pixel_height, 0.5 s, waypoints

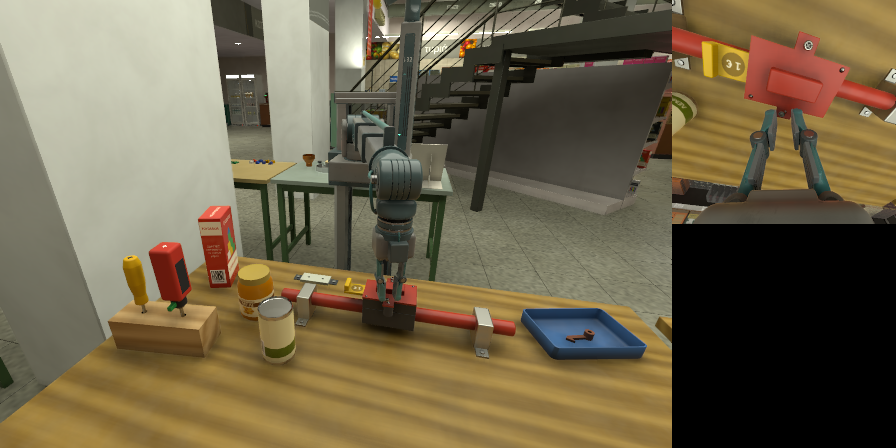R 106 367 530, 0 100 0, 100 0 7, 18. Base. Camera 485, 0 39 92, 100 0 0

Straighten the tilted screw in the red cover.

R388294109500518500500
